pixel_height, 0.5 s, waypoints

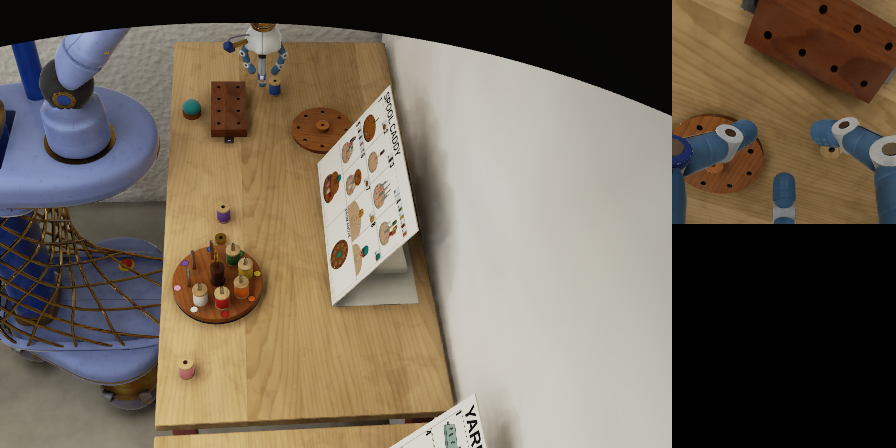R -79 1363 1563, 0 100 1, -1 -1 100, 45, tips 0 -31 146, 26 15 147, -26 15 147. Base. Camera 1512, 6 78 63, 100 -7 0

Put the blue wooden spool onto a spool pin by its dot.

R278072076500544500499t500501500i500500500m500500500 B500500500
